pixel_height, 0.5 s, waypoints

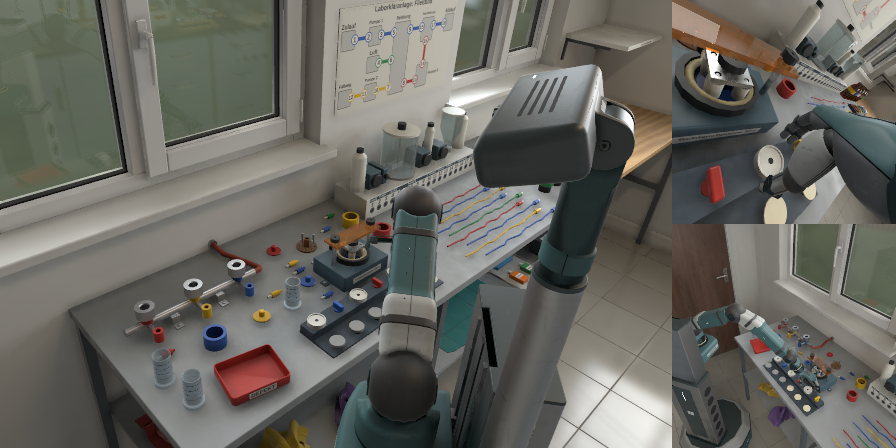R 226 956 1329, 0 100 0, 14 0 99, 68, tips 15 6 125, 21 88 125, 4 88 125. Base. Camera 1025, 3 53 85, 100 -5 0

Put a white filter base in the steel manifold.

R394270044500500500501t500500500i500501500m500500500
